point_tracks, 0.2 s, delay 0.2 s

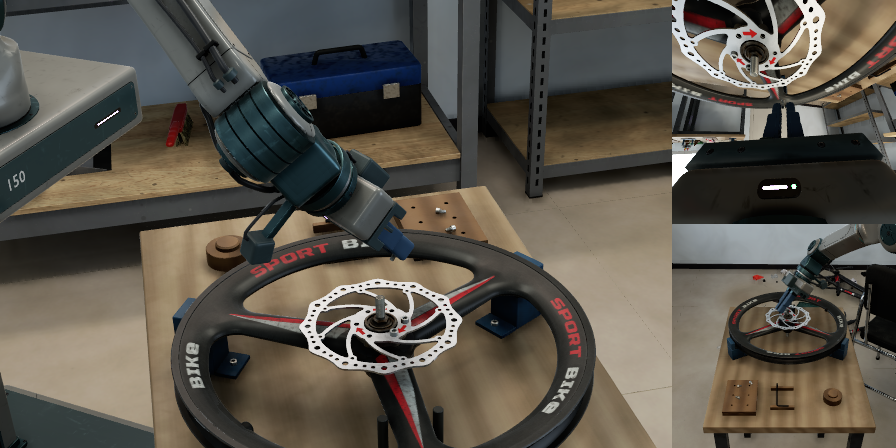R 60 19 1134, 55 45 71, -60 -38 70, 7. Camera 745, -5 -86 -50
0: (329.0, 186.6, 1.049)
1: (402.8, 247.5, 1.125)
2: (385.7, 237.0, 1.144)

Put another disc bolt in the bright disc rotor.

0: (252.1, 278.9, 1.013)
1: (368.8, 283.6, 1.068)
2: (358.7, 273.9, 1.084)
